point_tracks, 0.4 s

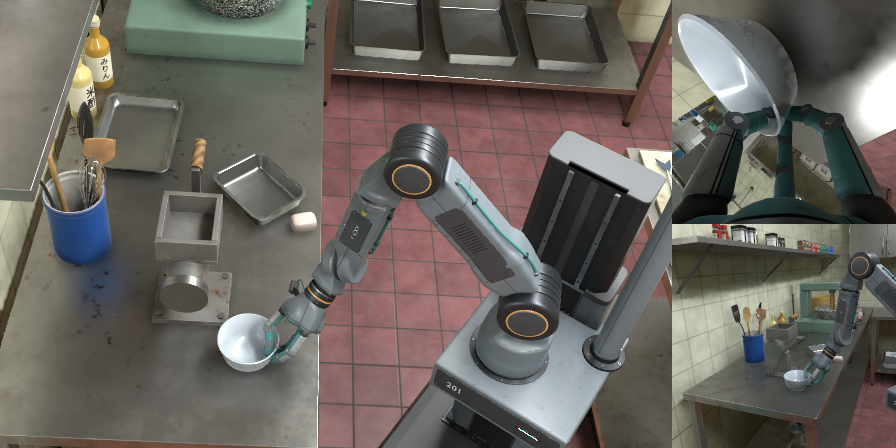R -127 266 1820, -58 77 27, 81 59 7, 2, tips 0 -10 147, 8 6 145, -6 5 146. Camera 1569, 9 -67 -73
0: (306.5, 309.1, 1.788)
1: (268.6, 349.5, 1.820)
2: (277.5, 355.7, 1.821)
3: (0.000, -0.010, 0.147)
4: (0.008, 0.006, 0.145)
5: (-0.006, 0.005, 0.146)

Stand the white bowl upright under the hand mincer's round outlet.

0: (306.8, 302.8, 1.774)
1: (264.3, 340.6, 1.804)
2: (281.8, 353.0, 1.807)
3: (0.000, 0.015, 0.131)
4: (-0.018, -0.011, 0.124)
5: (0.021, -0.012, 0.123)
